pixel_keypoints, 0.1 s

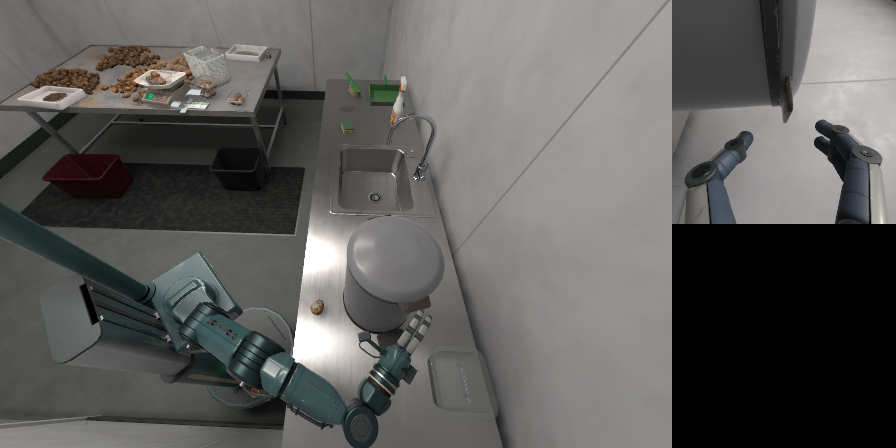R 185 217 540, 63 -68 37, -7 -52 -85, 62, tips 0 -39 122, 10 38 123, -10 37 123. Camera 1824, 0 -58 -82

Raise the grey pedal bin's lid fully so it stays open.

R552712505577644508586634496t500500500i500500500m500500500
